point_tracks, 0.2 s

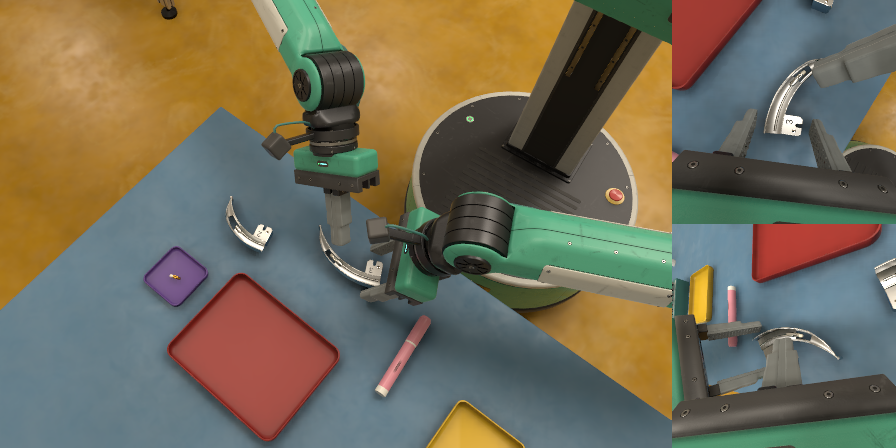R 6 16 829, 7 94 32, -76 -15 63, 0. L 55 66 836, -49 27 83, 23 -88 42, 60. Camera 1610, 0 -44 -90
0: (333.0, 148.8, 0.791)
1: (345.2, 235.5, 0.823)
2: (334.1, 233.1, 0.836)
10: (428.0, 250.7, 0.737)
11: (380.2, 244.8, 0.853)
12: (368.8, 297.4, 0.819)

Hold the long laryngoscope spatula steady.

10: (426.7, 253.0, 0.744)
11: (379.5, 247.0, 0.860)
12: (368.2, 299.2, 0.827)
